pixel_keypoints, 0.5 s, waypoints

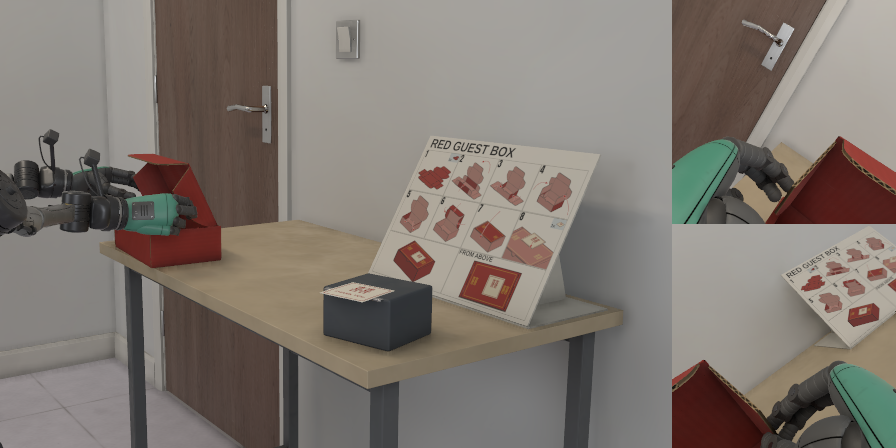R -298 -22 1709, 33 14 93, 94 -12 -31, 1, tips 23 44 123, 25 61 127, 7 59 128, -10 42 56, -22 42 51. L -428 -71 1889, 93 35 -9, -21 33 -92, 45, tips 15 -17 124, 24 -77 125, 6 -77 125, -10 -40 66, -22 -39 60. Base. Camera 1146, 1 -98 -18

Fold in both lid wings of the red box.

R314473502338491502351489501t495512495i496486495m498486493r501499501l501499500 L248363510282416510298406505t500501500i500500500m500500500r500500500l501500499 B500500500
